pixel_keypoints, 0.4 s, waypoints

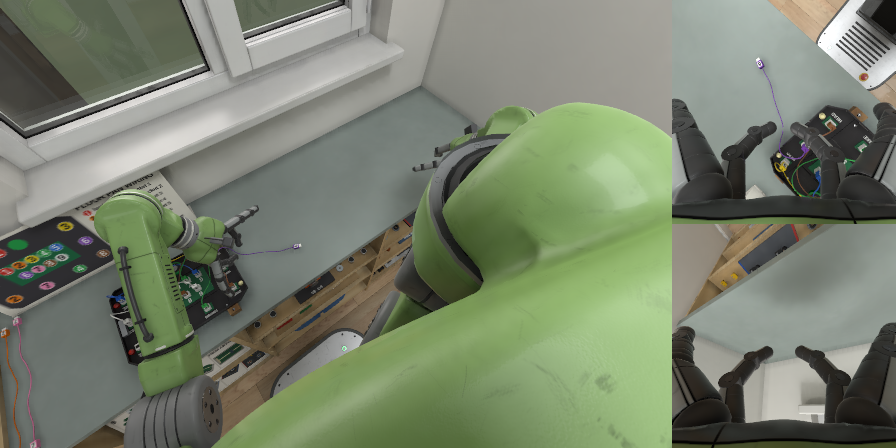R 322 -184 774, -7 -1 100, -99 12 -7, 126, tips 18 -98 131, 18 104 128, -18 21 146, -18 -22 147. L -227 65 648, 37 29 88, -21 95 -23, 126, tips 18 98 131, 18 -104 128, -18 -16 147, -18 16 147. Base. Camera 732, 0 -49 -87

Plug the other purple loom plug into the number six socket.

Rt500500500i500500500m500500501r500500500 L378510562425567521425482538t500500500m500499500r500501500 B500500500
